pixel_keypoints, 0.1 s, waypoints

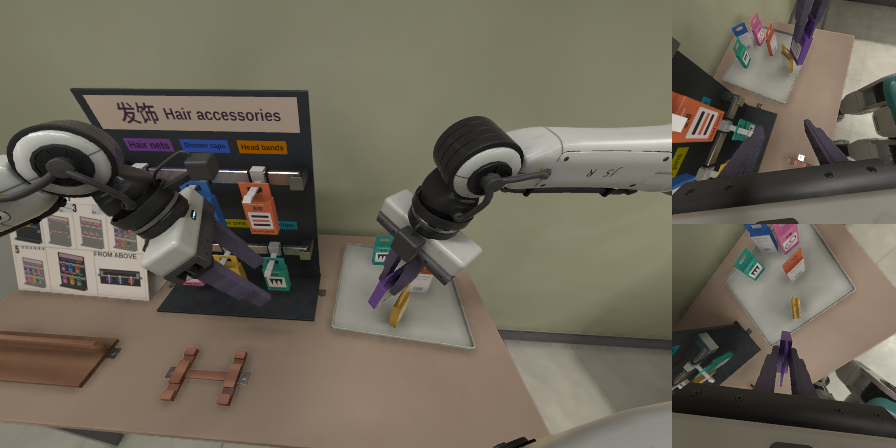R 102 105 411, -12 66 74, 58 65 -48, 19. L -135 93 385, 42 60 68, 36 58 -73, 74. Base. Head -18 38. Camera 577, 0 -79 -62

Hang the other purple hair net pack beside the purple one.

R529521495491576449507589495 L354490417414603404418536429 B500500500 E503499
